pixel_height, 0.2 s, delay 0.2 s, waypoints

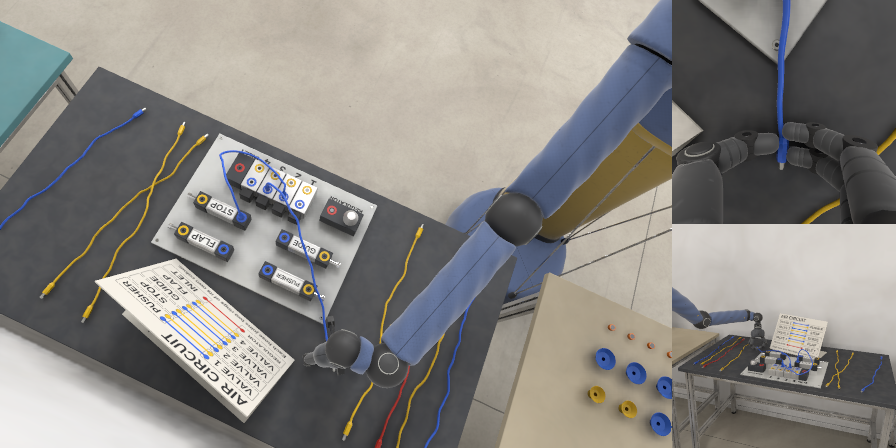R 119 1248 62, 1 100 -1, 99 0 17, 5, tips 0 -17 158, 15 7 160, -15 14 159. Base. Camera 1251, 10 94 32, 99 -10 0

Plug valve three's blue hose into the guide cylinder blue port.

R332351023500500500495t500517490i500485491m500486493 B500501500
